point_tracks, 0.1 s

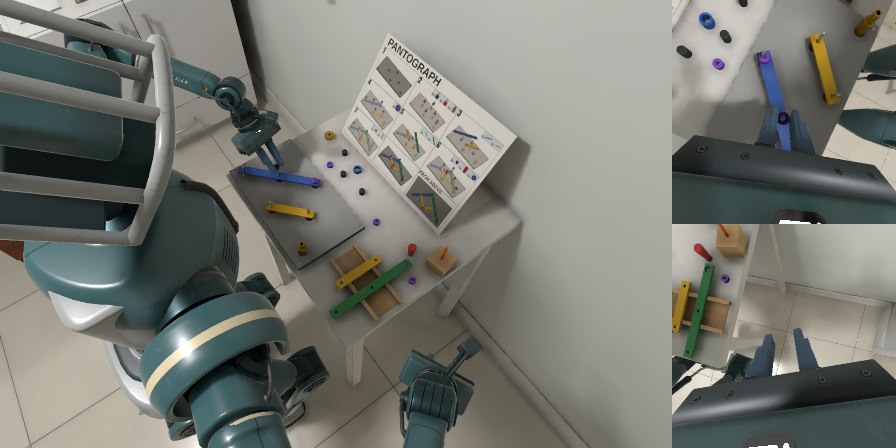R 192 263 780, 29 5 96, 86 42 -28, 27. L -156 -152 1080, 41 70 58, -64 68 -36, 17. Base. Camera 928, -4 -50 -87
0: (434.2, 384.8, 0.665)
1: (426.5, 358.0, 0.786)
2: (450.3, 371.0, 0.773)
10: (250.0, 124.9, 1.011)
11: (269.7, 168.4, 1.073)
12: (279.6, 159.5, 1.087)
base: (0.000, 0.000, 0.000)

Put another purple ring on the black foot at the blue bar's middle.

0: (434.2, 384.8, 0.665)
1: (426.4, 358.0, 0.786)
2: (450.2, 371.0, 0.773)
10: (250.7, 125.7, 1.013)
11: (271.0, 168.5, 1.076)
12: (279.8, 160.5, 1.088)
